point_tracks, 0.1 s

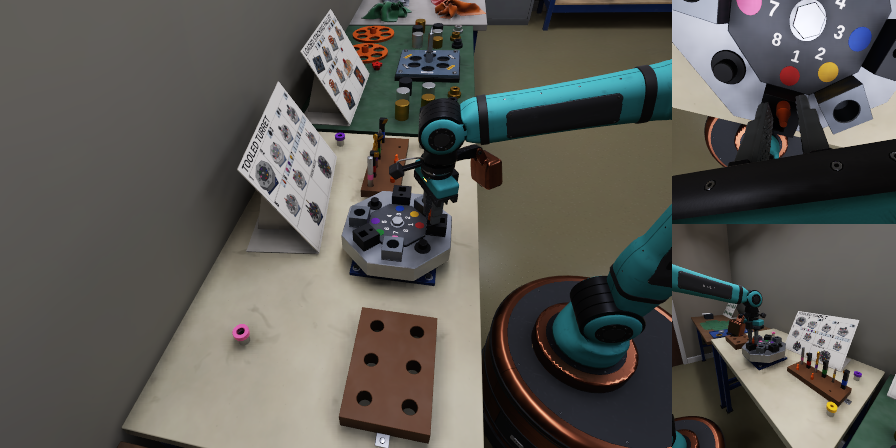R 216 -22 928, 8 72 69, -29 -65 70, 25. Camera 1573, -7 -72 -69
0: (435.5, 170.4, 0.845)
1: (435.2, 219.6, 0.912)
2: (426.1, 207.0, 0.944)

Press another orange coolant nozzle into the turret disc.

0: (436.3, 166.3, 0.837)
1: (435.8, 216.2, 0.904)
2: (426.7, 203.6, 0.936)
